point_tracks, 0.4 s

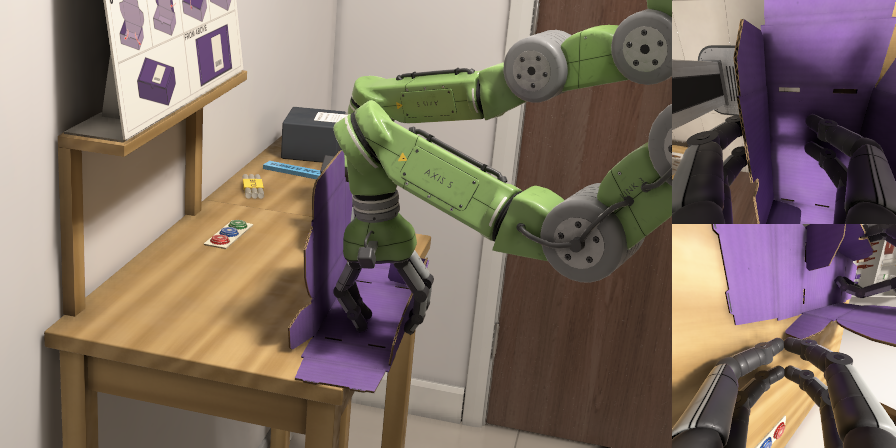R 0 19 1728, -25 87 -43, -10 -47 -88, 0, tips 18 -6 145, 18 7 145, -18 7 145, -18 -7 146. L 69 125 1499, 10 92 37, -96 0 27, 48, tips 18 31 146, 18 -33 146, -18 -33 147, -18 33 147. Base. Camera 1498, 6 -93 -36
0: (354.0, 169.2, 1.780)
1: (335.5, 238.0, 1.737)
2: (334.2, 232.0, 1.719)
3: (0.018, -0.006, 0.145)
4: (0.018, 0.007, 0.145)
5: (-0.018, 0.007, 0.145)
6: (-0.018, -0.007, 0.146)
10: (378.2, 233.7, 1.455)
11: (361.6, 315.4, 1.509)
12: (411.2, 316.7, 1.490)
13: (0.018, 0.031, 0.146)
14: (0.018, -0.033, 0.146)
15: (-0.018, -0.033, 0.147)
16: (-0.018, 0.033, 0.147)
base: (0.000, 0.000, 0.000)

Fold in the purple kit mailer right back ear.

0: (357.5, 179.9, 1.743)
1: (330.2, 249.1, 1.707)
2: (329.9, 243.9, 1.689)
3: (0.018, -0.007, 0.146)
4: (0.018, 0.008, 0.147)
5: (-0.018, 0.009, 0.147)
6: (-0.018, -0.008, 0.147)
10: (376.5, 242.3, 1.457)
11: (359.2, 323.7, 1.513)
12: (416.1, 323.8, 1.490)
13: (0.018, 0.045, 0.148)
14: (0.018, -0.030, 0.147)
15: (-0.018, -0.030, 0.146)
16: (-0.018, 0.034, 0.146)
